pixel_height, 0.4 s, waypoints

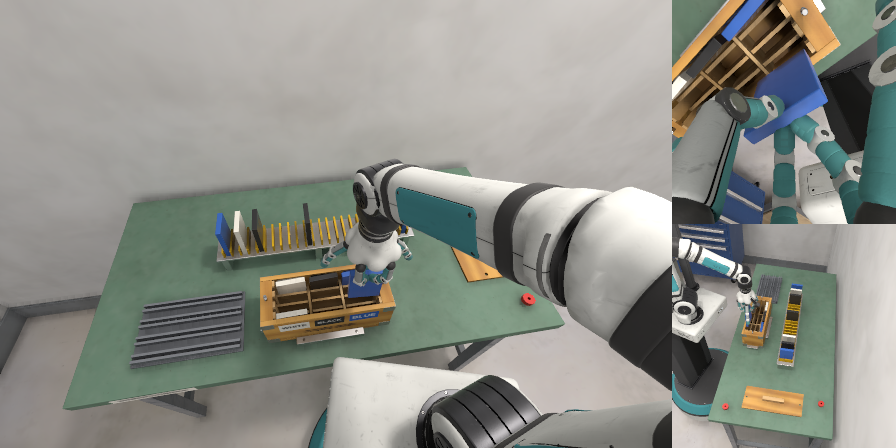R 68 561 312, 0 100 1, 9 1 -100, 11, tips 0 -14 146, 94 -30 144, 8 11 147, -8 11 146, -89 -29 145. Base. Camera 826, 0 79 62, 100 0 0

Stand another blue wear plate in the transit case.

R366279247500493500490t500515491i500500500m495487493r505490493l500500500 B500500500
